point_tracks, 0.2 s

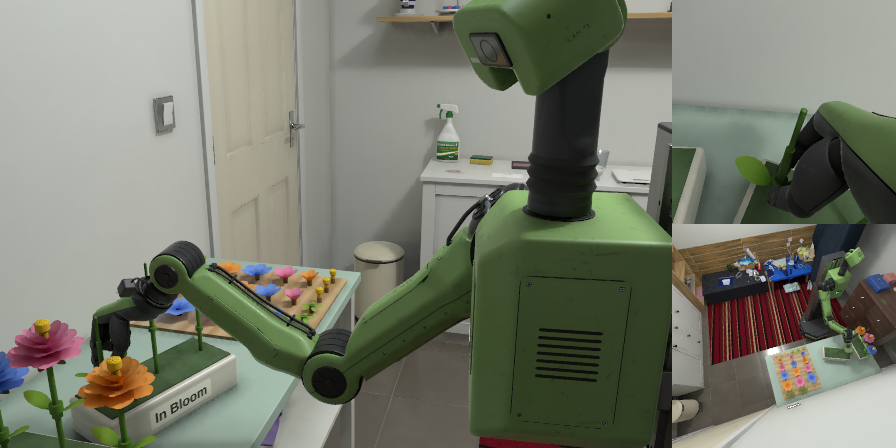R -377 233 985, -23 97 2, -78 -20 59, 5, tips 15 31 124, 16 58 125, 6 44 67, -10 42 59. Base. Camera 643, -1 -95 -30
0: (118.8, 294.8, 0.982)
1: (106.8, 369.2, 0.977)
2: (98.3, 364.0, 0.992)
3: (0.015, 0.031, 0.124)
4: (0.016, 0.058, 0.125)
5: (0.006, 0.044, 0.067)
6: (-0.010, 0.042, 0.059)
base: (0.000, 0.000, 0.000)

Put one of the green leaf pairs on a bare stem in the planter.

0: (119.5, 301.2, 0.985)
1: (106.7, 374.9, 0.982)
2: (99.9, 370.6, 0.994)
3: (0.015, 0.034, 0.124)
4: (0.016, 0.056, 0.125)
